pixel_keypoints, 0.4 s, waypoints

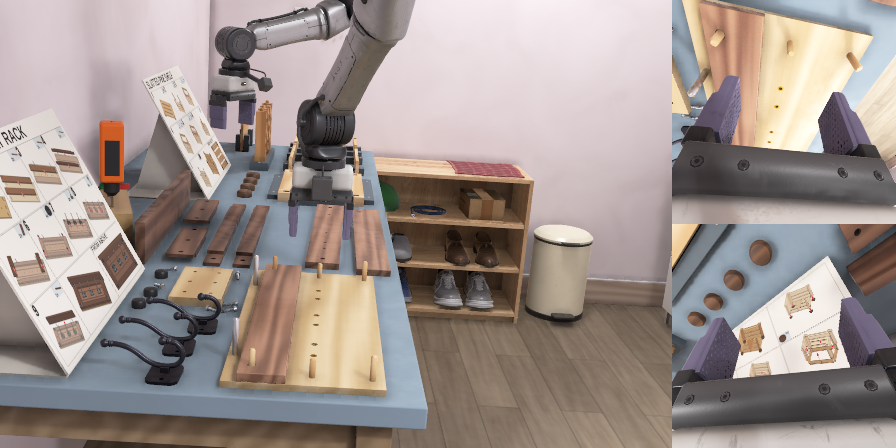R -235 -234 1953, -6 97 25, -50 19 -85, 94. L -26 7 1397, -6 97 25, 100 6 1, 74. Base. Camera 462, 6 -97 -25

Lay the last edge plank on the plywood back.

L517376606539477604487472604 B500500500
